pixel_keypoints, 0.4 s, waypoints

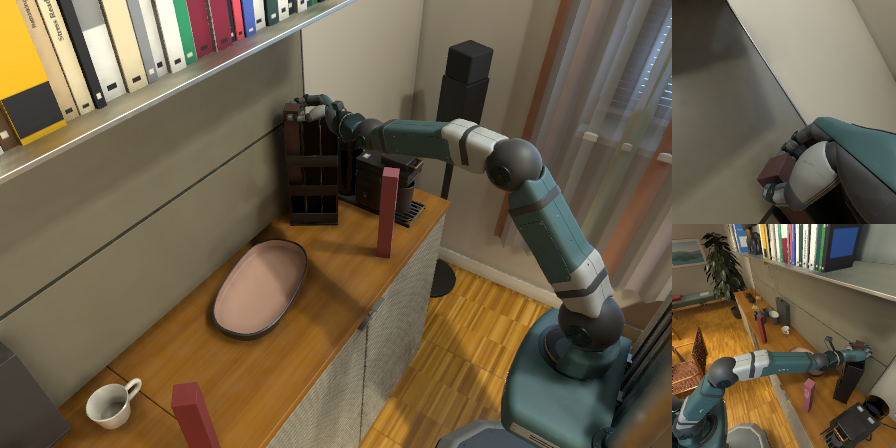R -110 -290 1265, -97 6 23, 11 -74 67, 33, tips 15 21 124, 20 69 125, 4 69 125. Camera 1852, 0 -75 -66

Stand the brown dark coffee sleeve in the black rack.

R502331510456345514458332506t500510498i501493499m500498500
